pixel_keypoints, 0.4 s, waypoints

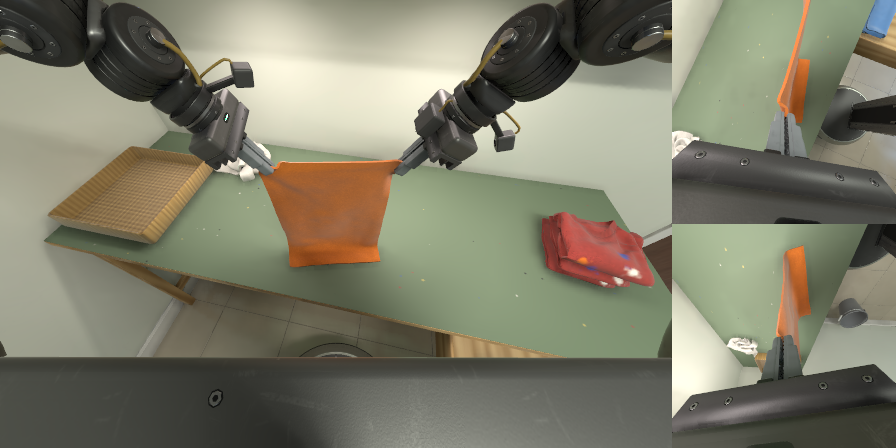R 124 -108 422, -47 40 79, 0 90 -44, 3. L -132 -108 422, 47 39 79, 0 90 -44, 3. Base. Head 0 54. Camera 1383, 0 -58 -81

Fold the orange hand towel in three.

R602353653556410621558425617 L391353653437422624437413617 B500500500 E500500
